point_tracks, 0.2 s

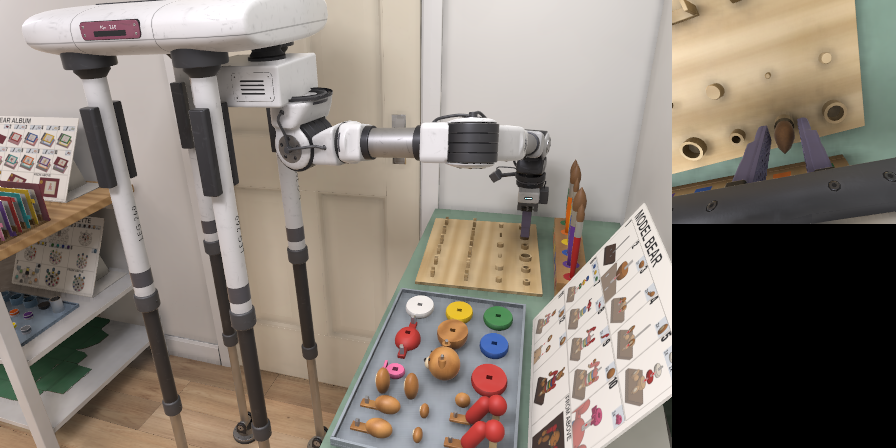R 484 12 1319, 7 91 42, 35 -42 84, 31. Base. Camera 615, -6 -91 -41
0: (528.6, 183.8, 1.268)
1: (524.1, 232.2, 1.297)
2: (524.9, 223.7, 1.340)
base: (0.000, 0.000, 0.000)

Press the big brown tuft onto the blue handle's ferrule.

0: (528.6, 183.7, 1.268)
1: (524.3, 229.4, 1.310)
2: (524.6, 226.1, 1.327)
